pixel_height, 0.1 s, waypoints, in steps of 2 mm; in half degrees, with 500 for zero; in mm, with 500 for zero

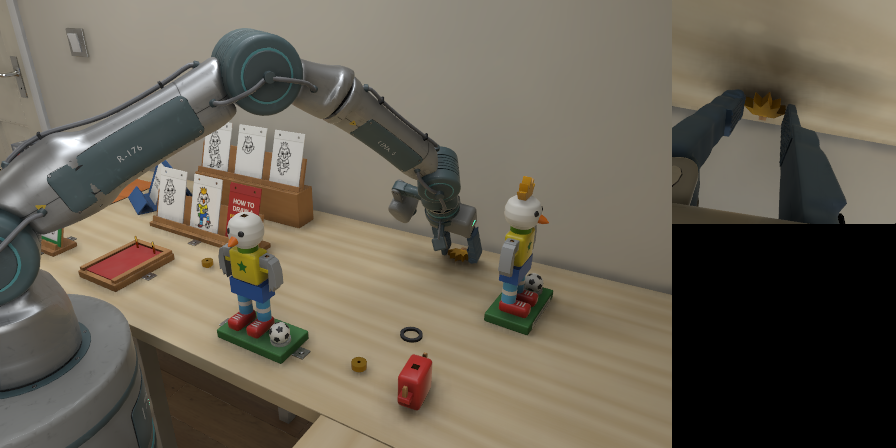R 221 544 1009, 22 85 49, -84 -9 53, 48. Camera 1329, -1 43 90, 100 3 0

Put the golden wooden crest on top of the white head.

R415214443473503508492
